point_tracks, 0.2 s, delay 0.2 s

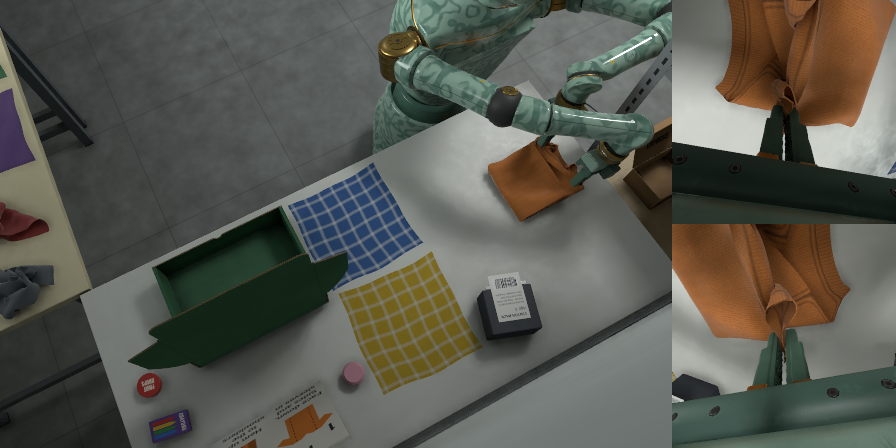R 624 -112 1453, -25 48 84, 86 -29 42, 6. L 556 -222 1502, -17 60 79, -86 30 -41, 5. Base. Camera 2210, -5 -37 -93
0: (607.1, 152.8, 1.351)
1: (573.1, 181.1, 1.447)
2: (580.1, 178.5, 1.458)
10: (565.1, 105.7, 1.408)
11: (539.9, 140.9, 1.497)
12: (546.5, 138.7, 1.507)
base: (0.000, 0.000, 0.000)

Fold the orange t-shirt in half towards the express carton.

0: (607.1, 155.5, 1.374)
1: (573.0, 183.6, 1.467)
2: (579.8, 181.2, 1.479)
10: (565.6, 108.9, 1.431)
11: (540.6, 143.4, 1.520)
12: (545.7, 141.7, 1.528)
